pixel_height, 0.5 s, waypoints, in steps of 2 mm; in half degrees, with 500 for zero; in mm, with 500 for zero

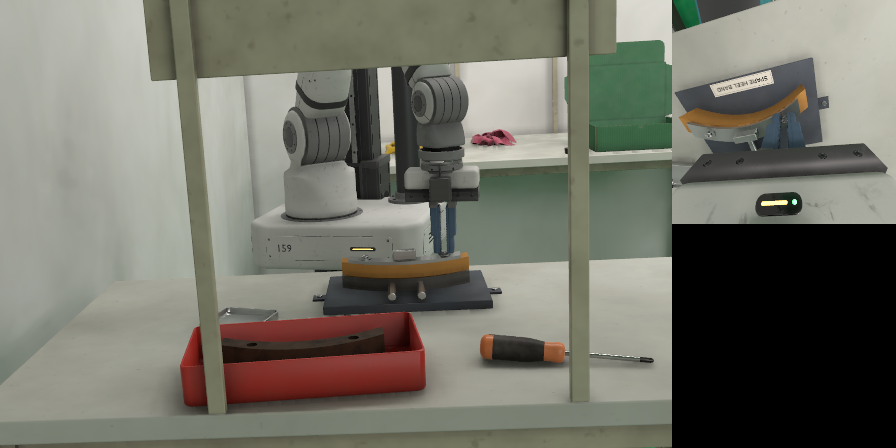R 149 329 1365, 0 100 1, 98 1 -20, 9. Camera 1255, -1 21 98, 100 6 0

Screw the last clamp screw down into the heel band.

R443244463499642502491
